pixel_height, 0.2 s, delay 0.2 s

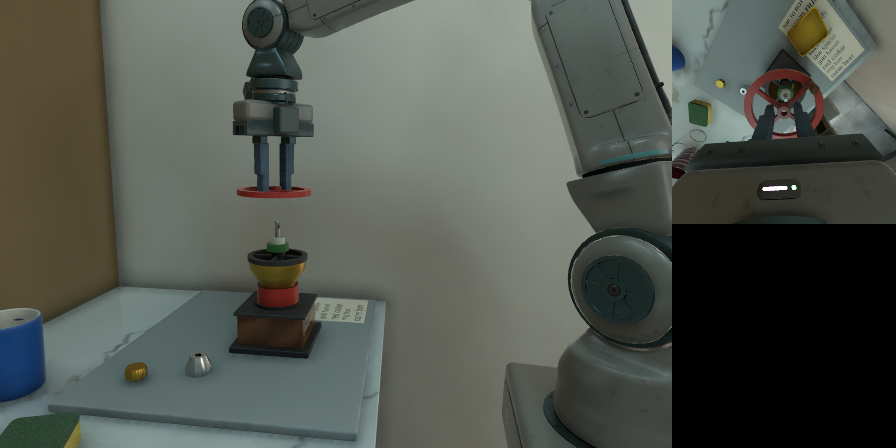R -92 59 682, -1 100 1, 80 0 60, 27. Camera 316, 0 17 99, 100 -1 0

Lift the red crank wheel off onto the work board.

R218180261500500499473
